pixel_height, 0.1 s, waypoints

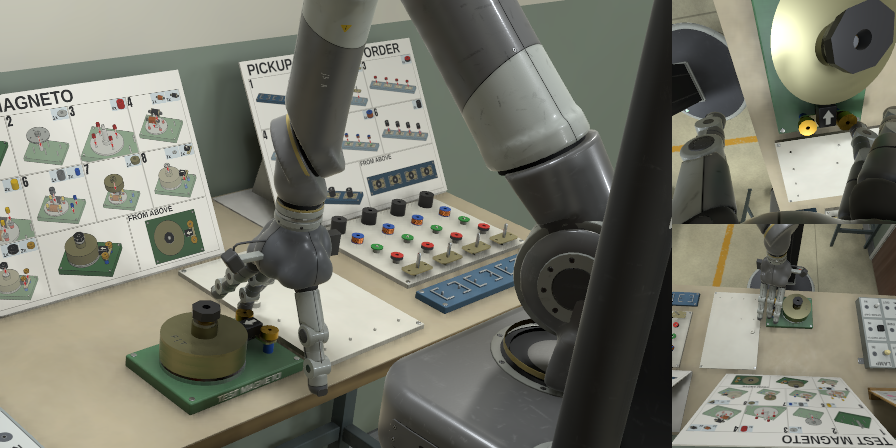R 12 734 1274, -2 100 4, -54 -4 84, 152, tips 0 -93 176, 30 125 157, 0 101 173, -30 124 157. Camera 778, 5 40 91, 99 -11 0

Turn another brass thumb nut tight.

R289343048499501500500t500501500i500500500m500483507r500499501
